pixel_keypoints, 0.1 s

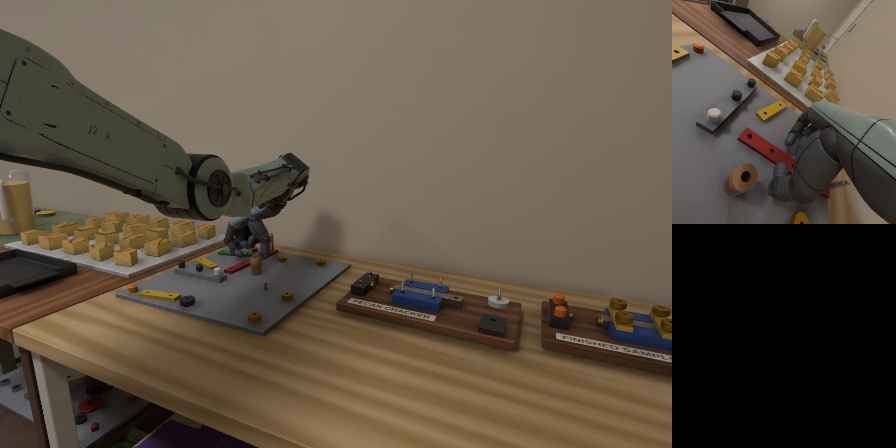R -224 90 1033, -1 97 24, -88 -12 45, 18, tips 22 30 128, 23 82 130, 8 52 89, -13 48 79. Base. Camera 362, 0 -97 -24

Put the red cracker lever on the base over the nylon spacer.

R410487501t500500500i500500500m499500500r500499500 B500500500
